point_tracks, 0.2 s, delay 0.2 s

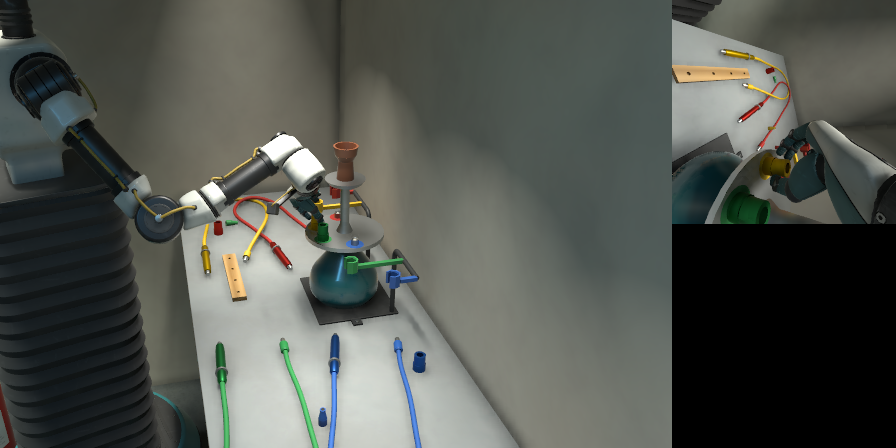R -52 -19 1623, 44 62 65, -57 -37 73, 28, tips 15 25 125, 24 68 125, 6 68 125, -10 40 66, -21 39 60. Base. Camera 922, 1 -90 -44
0: (289.9, 182.6, 1.545)
1: (319.1, 218.8, 1.606)
2: (308.2, 211.7, 1.641)
3: (0.015, 0.025, 0.125)
4: (0.024, 0.068, 0.125)
5: (0.006, 0.068, 0.125)
6: (-0.010, 0.040, 0.066)
7: (-0.021, 0.039, 0.060)
base: (0.000, 0.000, 0.000)

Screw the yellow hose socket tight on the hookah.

0: (289.2, 182.2, 1.548)
1: (317.7, 218.3, 1.609)
2: (309.4, 212.3, 1.639)
3: (0.015, 0.031, 0.125)
4: (0.024, 0.063, 0.125)
5: (0.006, 0.063, 0.125)
